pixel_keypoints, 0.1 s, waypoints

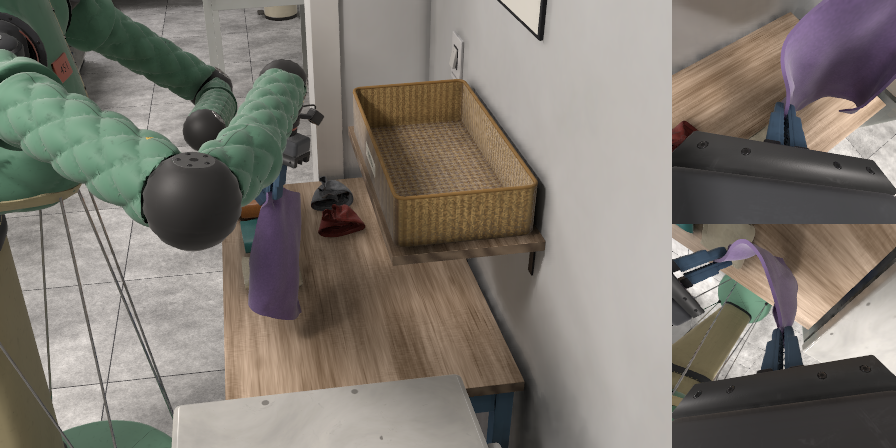R -114 -61 1540, -11 87 49, 82 35 -45, 4. L -130 -37 1714, 67 74 7, -58 58 -57, 3. Base. Camera 1871, -3 -85 -52

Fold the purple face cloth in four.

R437377488430462490438467493 L401394494428473496438462497 B500500500
